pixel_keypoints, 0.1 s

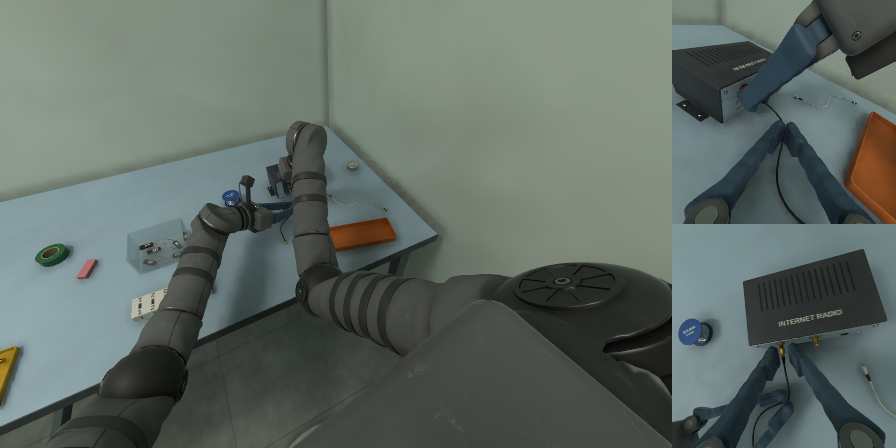R -141 -113 837, -30 30 91, 89 -25 38, 13. L -127 -52 808, 62 -21 75, 77 36 -53, 0. Camera 577, 0 -69 -72

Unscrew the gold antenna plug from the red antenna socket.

R461417500447447498460443502 L425483500461476497454470503
